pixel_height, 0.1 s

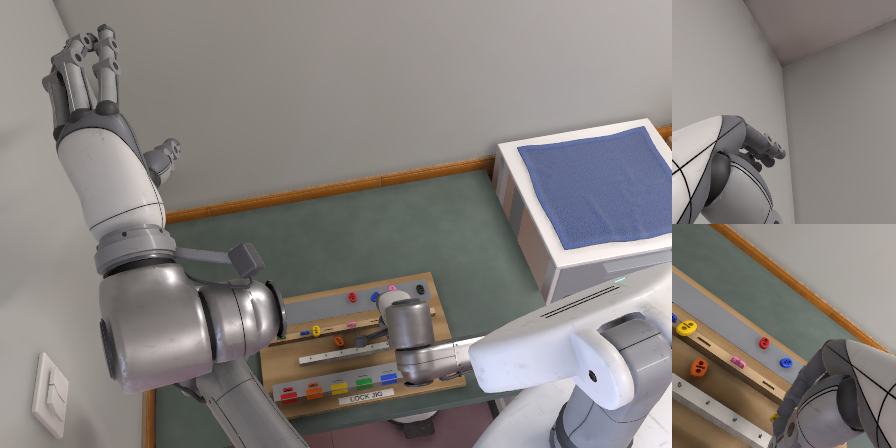R 20 1181 709, 0 100 0, -14 0 99, 0, tips 19 44 122, 19 59 124, 7 47 72, -11 44 64. L -213 383 494, -4 17 98, 37 92 -14, 104, tips 9 10 133, 25 -112 135, 6 -113 135, -11 -113 131. Base. Camera 1235, -6 76 65, 100 8 0

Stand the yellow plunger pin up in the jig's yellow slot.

R367350055500502500500t500505498i501494497m500501498r500500500 L138097852500500500500 B500500500
